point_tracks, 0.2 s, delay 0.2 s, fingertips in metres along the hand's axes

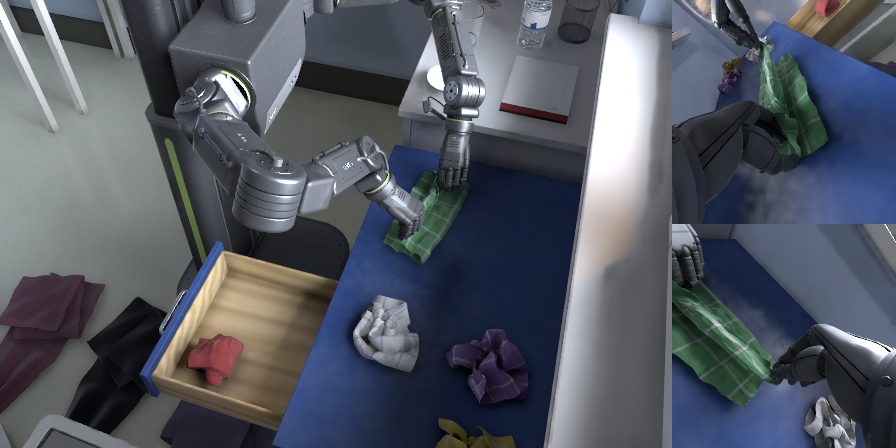R 140 7 1327, 3 64 77, 94 24 -23, 0, tips 12 36 105, 16 43 106, 3 41 107, -10 38 102, -23 40 92. L 247 -100 1499, 3 64 77, 24 -75 62, 25, tips 13 -20 105, 18 -58 105, 3 -58 105, -11 -58 103, -23 -60 92. Base. Camera 1217, -3 -64 -77
0: (407.9, 185.8, 1.234)
1: (399.6, 225.2, 1.329)
2: (409.3, 227.5, 1.325)
3 thumb: (0.012, 0.036, 0.105)
4 index: (0.016, 0.043, 0.106)
5 middle: (0.003, 0.041, 0.107)
6 ring: (-0.010, 0.038, 0.102)
7 little: (-0.023, 0.040, 0.092)
10: (449.0, 139.7, 1.407)
11: (445.0, 171.8, 1.513)
12: (442.3, 185.9, 1.485)
13 thumb: (0.013, -0.020, 0.105)
14 index: (0.018, -0.058, 0.105)
15 middle: (0.003, -0.058, 0.105)
16 ring: (-0.011, -0.058, 0.103)
17 little: (-0.023, -0.060, 0.092)
base: (0.000, 0.000, 0.000)

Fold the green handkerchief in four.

0: (398.8, 184.9, 1.240)
1: (396.9, 225.4, 1.333)
2: (406.7, 226.5, 1.328)
3 thumb: (0.015, 0.055, 0.098)
4 index: (0.016, 0.031, 0.101)
5 middle: (0.004, 0.033, 0.103)
6 ring: (-0.010, 0.039, 0.102)
10: (449.0, 139.9, 1.407)
11: (445.0, 171.9, 1.513)
12: (442.3, 186.1, 1.485)
14 index: (0.017, -0.057, 0.105)
